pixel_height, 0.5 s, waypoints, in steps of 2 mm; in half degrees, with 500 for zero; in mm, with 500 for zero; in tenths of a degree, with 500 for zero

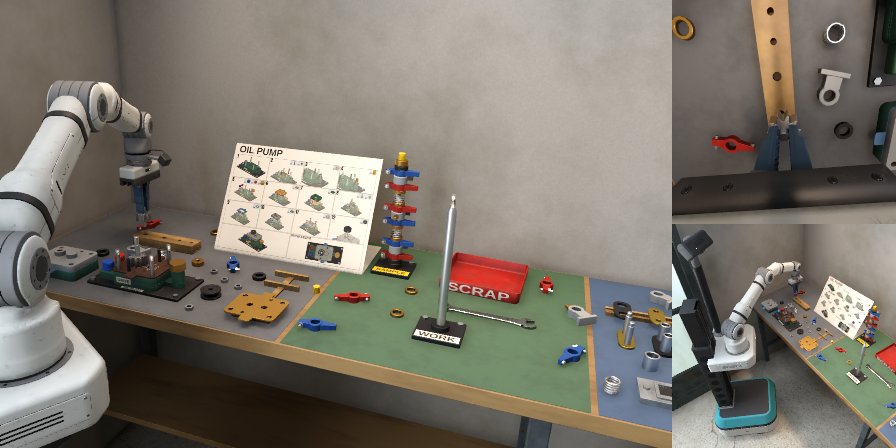R -507 553 1560, -1 100 0, -34 0 -94, 11. Base. Camera 1459, 1 35 94, 100 -3 0

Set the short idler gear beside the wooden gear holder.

R142209448500500500489
